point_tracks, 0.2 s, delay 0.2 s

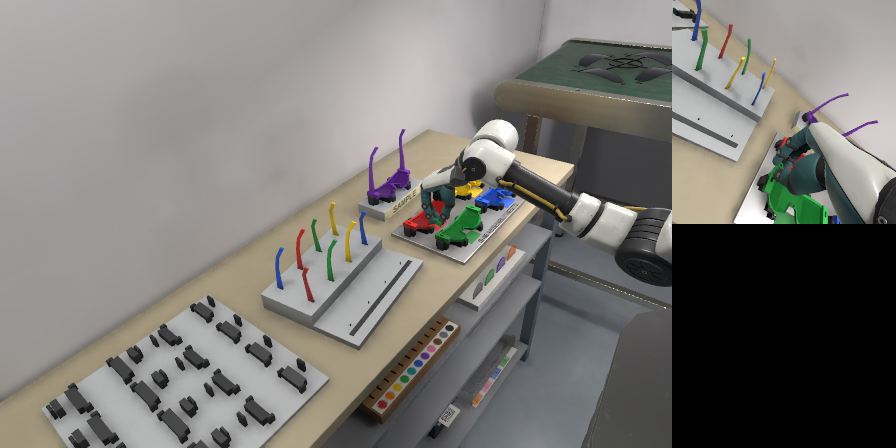R 224 -14 1044, 9 82 56, -76 -31 58, 0, tips 15 38 125, 25 54 126, 6 52 126, -10 42 58, -22 41 52. Base. Camera 697, -9 -82 -56
0: (438.3, 168.1, 0.977)
1: (440.8, 217.9, 1.039)
2: (432.8, 215.2, 1.050)
3: (0.015, 0.038, 0.125)
4: (0.025, 0.054, 0.126)
5: (0.006, 0.052, 0.126)
6: (-0.010, 0.042, 0.058)
7: (-0.022, 0.041, 0.052)
base: (0.000, 0.000, 0.000)

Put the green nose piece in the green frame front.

0: (465.8, 154.5, 1.016)
1: (466.9, 203.5, 1.076)
2: (459.0, 201.1, 1.088)
3: (0.016, 0.048, 0.122)
4: (0.023, 0.050, 0.124)
5: (0.006, 0.049, 0.124)
7: (-0.021, 0.040, 0.053)
